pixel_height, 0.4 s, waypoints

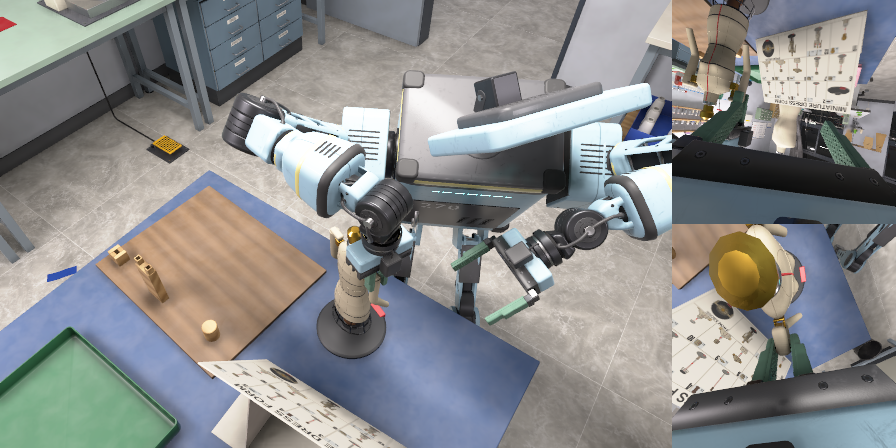R 73 792 529, 0 100 0, 85 0 52, 19. L 246 759 486, -83 47 -30, 35 1 -94, 110. Base. Camera 1092, 0 76 65, 100 0 0

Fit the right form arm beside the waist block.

R375282294500500500481 L474290333500500500500
